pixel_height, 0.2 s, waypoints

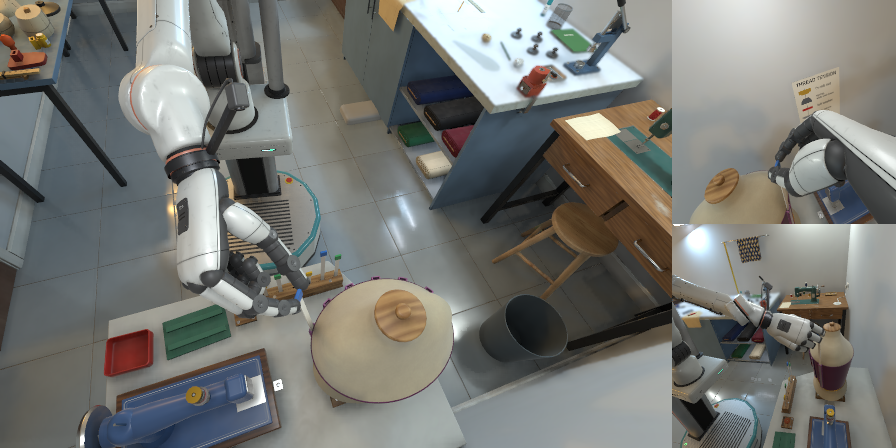R -36 419 155, 72 65 -22, -27 -2 -96, 0, tips 30 54 177, 31 88 178, 9 62 106, -14 57 95, -30 54 89. Camera 881, 6 84 53, 100 -7 0

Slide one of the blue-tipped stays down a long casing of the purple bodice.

R289288460500500500501t501506498i499495499m500500500r500500500l500500500
